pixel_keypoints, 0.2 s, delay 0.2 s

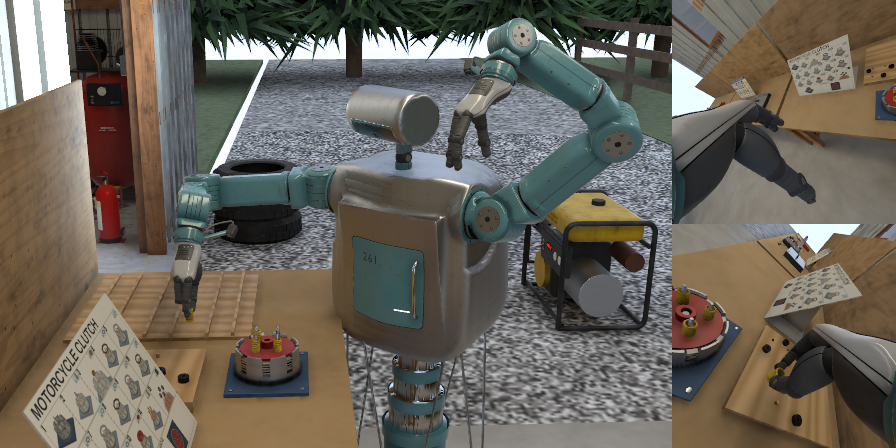R -308 179 1686, 0 96 28, -14 27 -95, 4, tips 15 33 124, 15 60 126, 7 45 62. L 238 -120 1422, 0 96 28, 63 -22 75, 96, tips 15 12 123, 21 -106 124, 4 -106 125. Base. Camera 776, 0 -96 -28

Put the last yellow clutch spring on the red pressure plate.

R400540494401619492402623496t501508498i501493497m500500500 L635296500 B500500500
